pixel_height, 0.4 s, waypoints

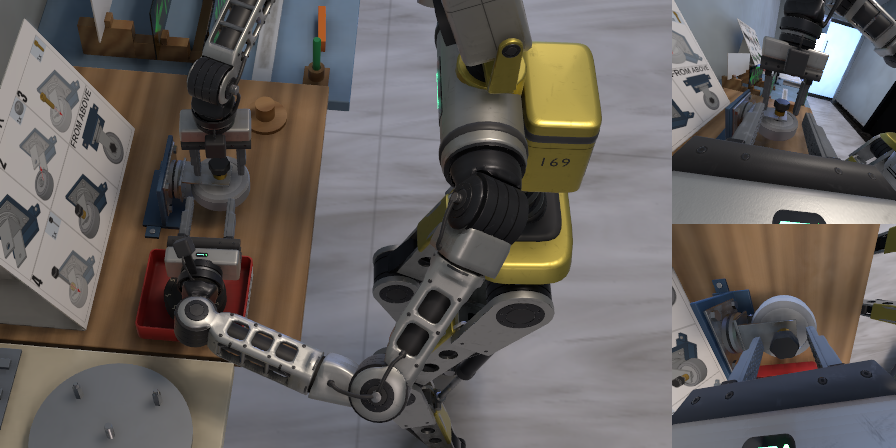R -154 1469 1149, 0 100 0, 100 0 4, 60. L -160 1436 1042, 4 0 100, 100 0 -4, 54. Base. Camera 1576, 2 82 58, 100 -3 0

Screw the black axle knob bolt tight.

R219146153500473500525 L207213158
